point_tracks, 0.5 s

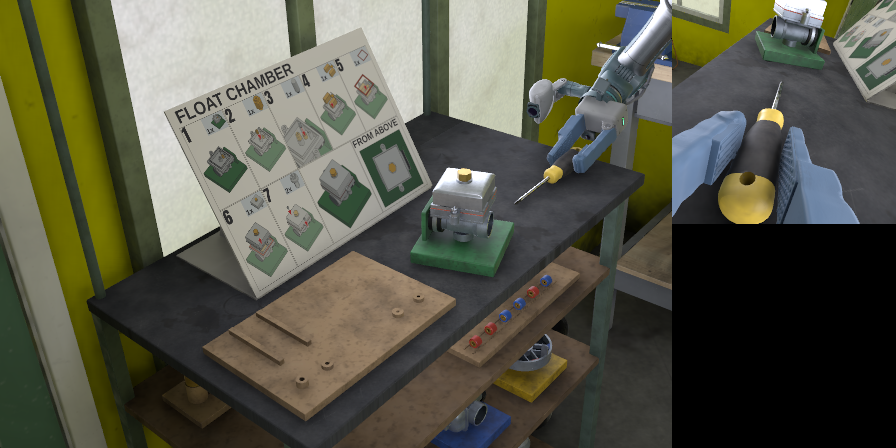R 394 -118 1523, -62 68 -39, -73 -31 61, 32. Base. Camera 745, -7 -85 -52
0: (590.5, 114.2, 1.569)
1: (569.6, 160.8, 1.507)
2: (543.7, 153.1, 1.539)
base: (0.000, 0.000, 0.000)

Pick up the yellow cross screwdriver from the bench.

0: (592.1, 100.9, 1.555)
1: (562.9, 145.0, 1.502)
2: (552.8, 142.1, 1.514)
